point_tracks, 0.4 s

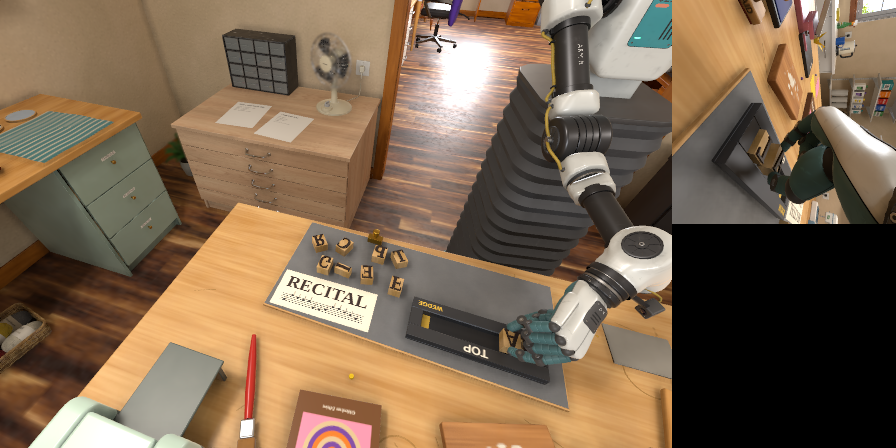R 306 196 533, -63 36 68, -35 66 -67, 17, tips 15 24 124, 15 68 125, 7 45 63, -10 42 56, -22 42 51. Base. Camera 559, 2 -71 -70
0: (600.1, 329.0, 0.451)
1: (514.2, 328.7, 0.545)
2: (515.0, 348.2, 0.521)
3: (0.015, 0.024, 0.124)
4: (0.015, 0.068, 0.125)
5: (0.007, 0.045, 0.063)
6: (-0.010, 0.042, 0.056)
7: (-0.022, 0.042, 0.051)
base: (0.000, 0.000, 0.000)

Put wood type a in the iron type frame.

0: (599.5, 333.3, 0.457)
1: (514.8, 336.0, 0.546)
2: (515.2, 347.6, 0.531)
3: (0.017, 0.040, 0.121)
4: (0.017, 0.053, 0.121)
5: (0.007, 0.044, 0.063)
6: (-0.011, 0.043, 0.056)
7: (-0.021, 0.041, 0.051)
